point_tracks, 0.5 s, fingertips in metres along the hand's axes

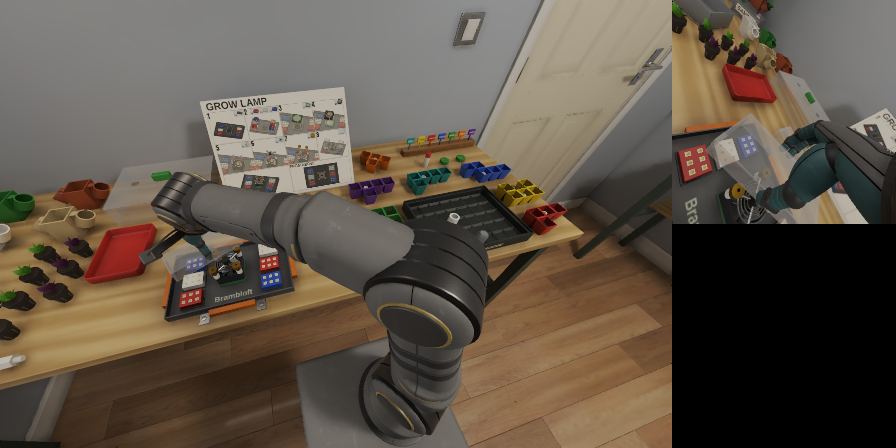R -282 45 520, -1 67 74, -68 -55 49, 53, tips 12 6 105, 17 71 106, 3 72 105. Base. Camera 549, 0 -67 -74
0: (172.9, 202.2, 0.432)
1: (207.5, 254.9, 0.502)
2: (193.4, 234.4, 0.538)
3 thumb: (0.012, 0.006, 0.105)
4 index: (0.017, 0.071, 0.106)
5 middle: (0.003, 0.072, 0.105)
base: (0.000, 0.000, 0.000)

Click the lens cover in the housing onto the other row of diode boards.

0: (158.0, 204.5, 0.428)
1: (198.9, 251.2, 0.509)
2: (177.8, 242.0, 0.524)
3 thumb: (0.011, 0.025, 0.103)
4 index: (0.018, 0.059, 0.105)
5 middle: (0.004, 0.064, 0.104)
